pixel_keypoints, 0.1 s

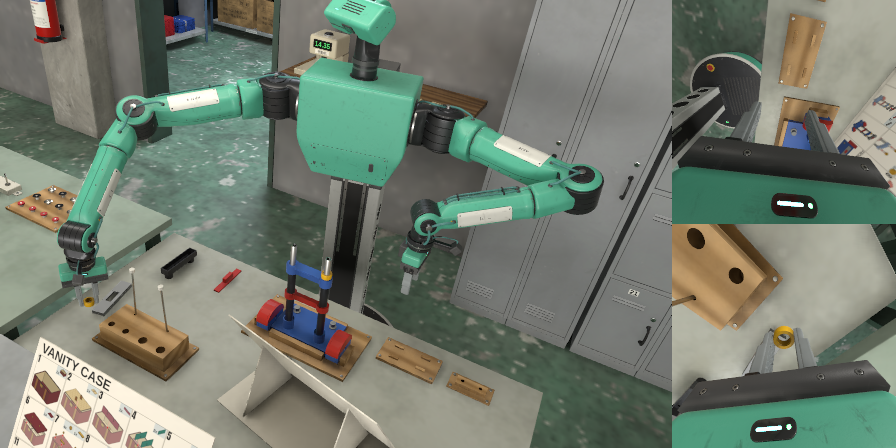R -673 206 1471, -11 83 55, -88 17 -44, 26. L 197 155 1439, -11 82 56, -45 45 -77, 60. Base. Camera 1141, 10 -83 -55

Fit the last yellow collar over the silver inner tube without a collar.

R261541495272593491263595499 L581532500 B500500500
